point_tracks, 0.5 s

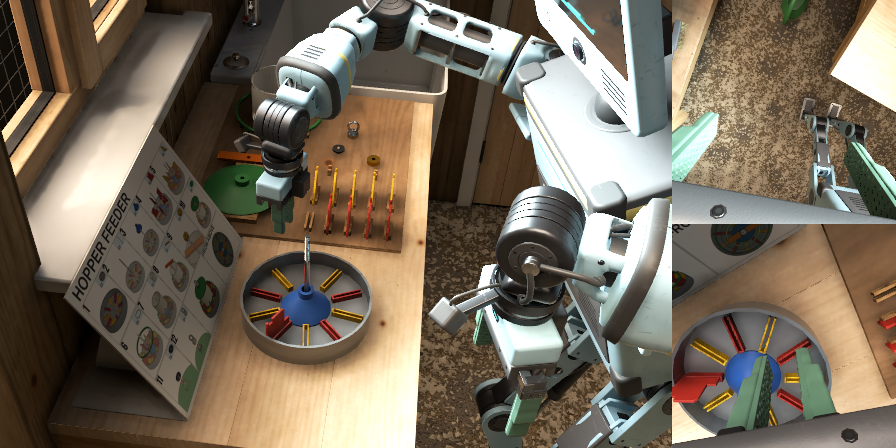R -94 -5 1405, -3 75 66, 37 -60 71, 22. L 176 166 850, -4 74 67, -15 -67 73, 110. Base. Camera 1082, 4 -74 -67
0: (281.5, 166.1, 1.326)
1: (277.1, 227.2, 1.390)
2: (287.1, 212.9, 1.420)
10: (520.9, 301.8, 0.769)
11: (482.0, 330.9, 0.897)
12: (518.2, 429.1, 0.802)
base: (0.000, 0.000, 0.000)

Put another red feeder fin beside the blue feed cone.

0: (323.6, 128.7, 1.426)
1: (310.8, 181.5, 1.503)
2: (332.9, 180.2, 1.508)
10: (520.8, 301.5, 0.770)
11: (481.9, 330.8, 0.897)
12: (518.1, 428.8, 0.802)
